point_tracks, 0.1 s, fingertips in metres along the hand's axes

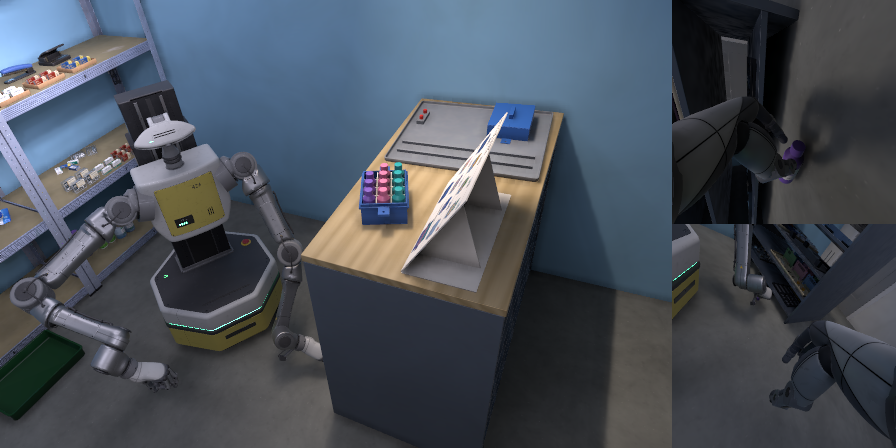R -578 548 1620, 10 78 62, 98 -18 7, 31, tips 13 18 134, 16 83 135, 7 47 80, -11 44 71. L -27 537 2001, 51 18 84, -77 -33 54, 16, tips 15 -28 134, 17 -74 136, 7 -47 80, -11 -44 71. Base. Camera 1700, -11 -78 -62
0: (151.8, 364.1, 1.546)
1: (156.3, 386.8, 1.619)
2: (171.4, 383.7, 1.622)
3 thumb: (0.013, 0.018, 0.134)
4 index: (0.016, 0.083, 0.135)
5 middle: (0.007, 0.047, 0.080)
6 ring: (-0.011, 0.044, 0.071)
10: (312.7, 353.0, 1.901)
11: (325.3, 349.5, 2.011)
12: (331.9, 353.6, 1.992)
13 thumb: (0.015, -0.028, 0.134)
14 index: (0.017, -0.074, 0.136)
15 middle: (0.007, -0.047, 0.080)
16 ring: (-0.011, -0.044, 0.071)
base: (0.000, 0.000, 0.000)

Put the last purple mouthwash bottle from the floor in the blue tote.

10: (312.7, 355.3, 1.908)
11: (325.4, 351.6, 2.019)
12: (332.0, 355.7, 1.999)
14 index: (0.016, -0.073, 0.136)
16 ring: (-0.011, -0.044, 0.070)
